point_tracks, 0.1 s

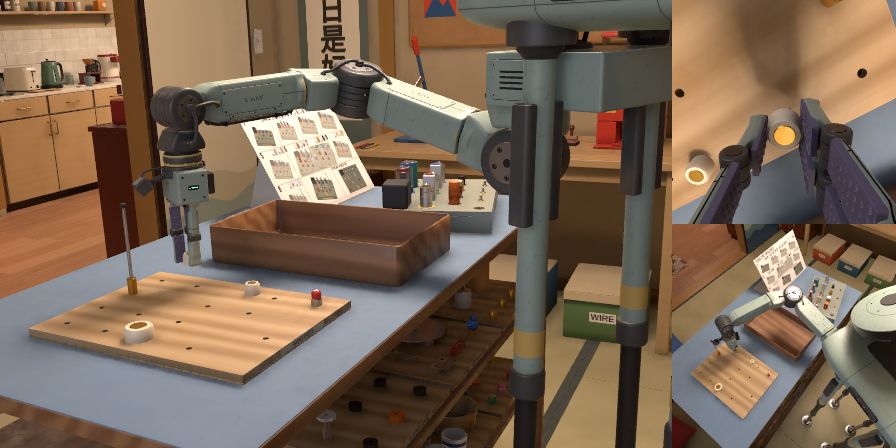R -247 49 1296, 3 97 25, -51 -20 84, 24. Base. Camera 439, -4 -97 -25
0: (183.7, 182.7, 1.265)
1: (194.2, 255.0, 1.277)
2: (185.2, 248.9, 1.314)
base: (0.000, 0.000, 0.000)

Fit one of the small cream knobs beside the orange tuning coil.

0: (211.1, 169.9, 1.291)
1: (218.9, 239.3, 1.313)
2: (214.8, 236.8, 1.330)
